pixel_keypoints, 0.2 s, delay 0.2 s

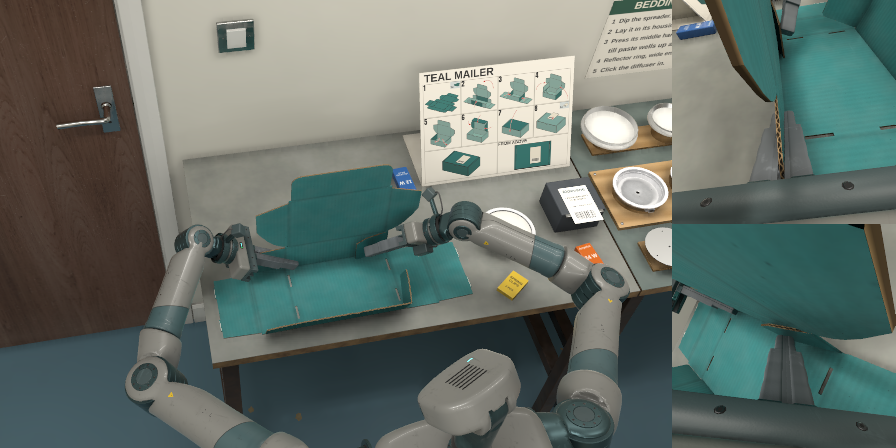R 83 65 1962, -79 27 55, 59 7 81, 0. L -107 93 1965, 80 19 56, 23 77 -60, 3. Base. Camera 1623, 5 -62 -78

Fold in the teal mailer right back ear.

R587528492543553490548556490 L412543500456561501455552499 B500500500
